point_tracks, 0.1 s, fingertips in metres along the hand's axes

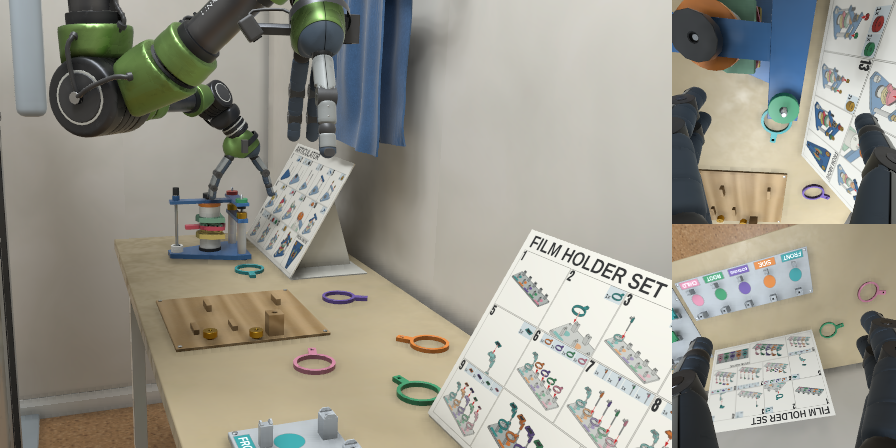R -24 -99 813, -3 97 22, -21 -22 95, 126, tips 0 -75 146, 12 74 147, -12 74 147. L -232 -79 1786, -3 97 23, 94 -5 34, 126, tips 0 74 145, 12 -74 146, -12 -74 146. Base. Camera 481, 3 -98 -22
0: (316.5, 23.6, 0.787)
1: (326.7, 142.1, 0.744)
2: (302.3, 128.1, 0.883)
3 thumb: (0.000, -0.075, 0.146)
4 index: (0.012, 0.074, 0.147)
5 middle: (-0.012, 0.074, 0.147)
10: (240.5, 142.2, 1.758)
11: (269.5, 189.8, 1.810)
12: (211.0, 192.1, 1.761)
13 thumb: (0.000, 0.074, 0.145)
14 index: (0.012, -0.074, 0.146)
15 middle: (-0.012, -0.074, 0.146)
base: (0.000, 0.000, 0.000)

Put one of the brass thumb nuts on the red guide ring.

0: (316.6, 23.5, 0.787)
1: (326.7, 142.0, 0.744)
2: (302.3, 128.1, 0.883)
10: (241.9, 142.4, 1.753)
11: (269.7, 190.3, 1.802)
12: (213.7, 192.2, 1.758)
13 thumb: (0.000, 0.066, 0.145)
14 index: (0.012, -0.065, 0.146)
15 middle: (-0.012, -0.065, 0.146)
